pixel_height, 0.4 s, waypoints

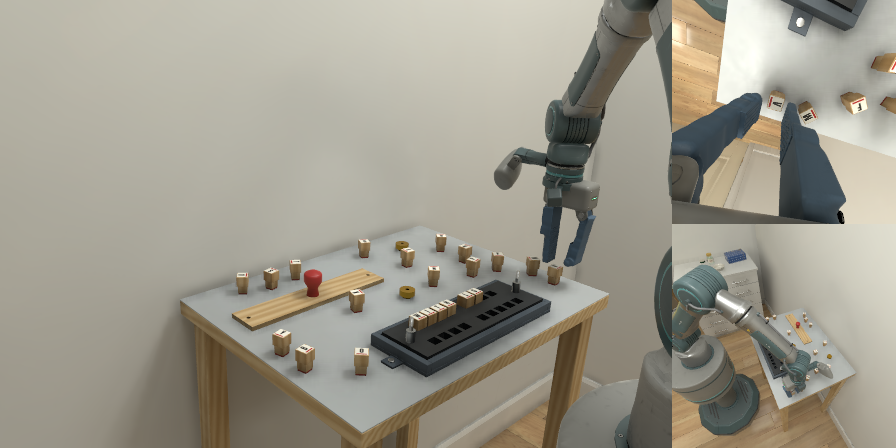R 409 444 1091, 0 100 0, -70 0 72, 29. Camera 494, 1 34 94, 100 -2 0

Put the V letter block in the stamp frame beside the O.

R551266028
